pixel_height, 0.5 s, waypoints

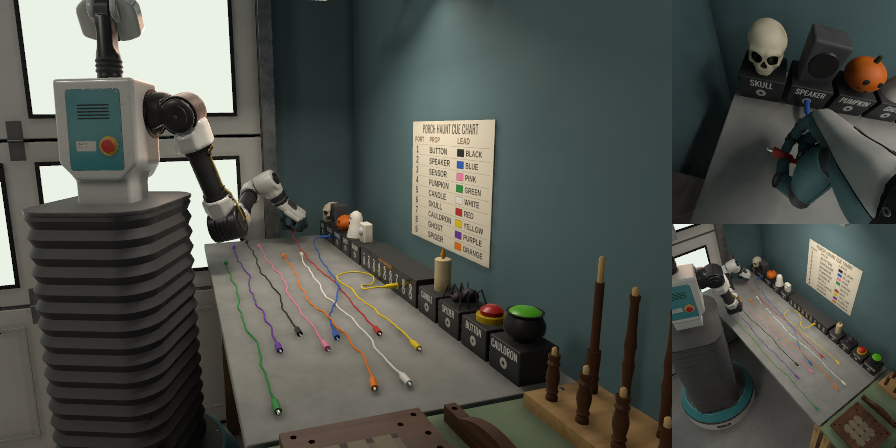R -160 379 1810, -14 93 35, 99 15 1, 1, tips 18 35 105, 19 57 108, 7 45 63, -10 42 56, -22 41 51. Base. Camera 419, 0 19 98, 100 2 0

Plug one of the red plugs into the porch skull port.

R294231037507541515499t501504499i501496498m500500500r500500500l500500500 B500500500
